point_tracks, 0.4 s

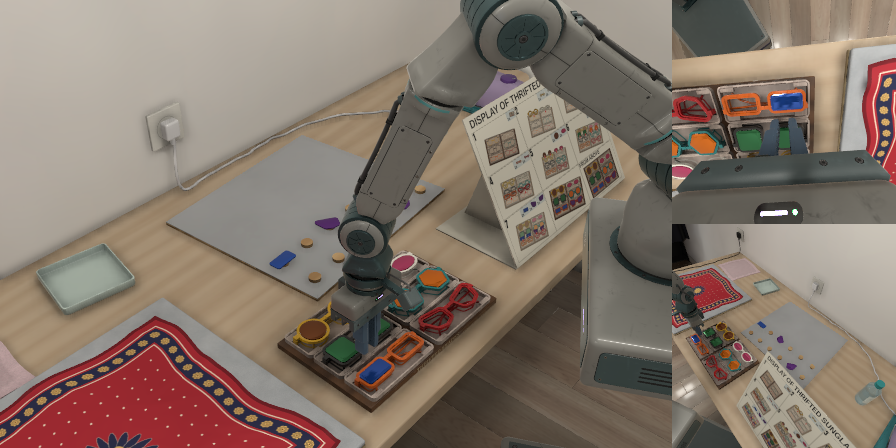R 48 184 1212, 2 81 59, -68 44 -58, 13. Base. Camera 1719, -2 -81 -59
0: (366.0, 282.0, 1.142)
1: (372.5, 335.0, 1.222)
2: (358.8, 346.1, 1.203)
base: (0.000, 0.000, 0.000)

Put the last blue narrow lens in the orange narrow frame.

0: (326.6, 239.2, 1.226)
1: (345.2, 283.6, 1.322)
2: (312.2, 309.5, 1.271)
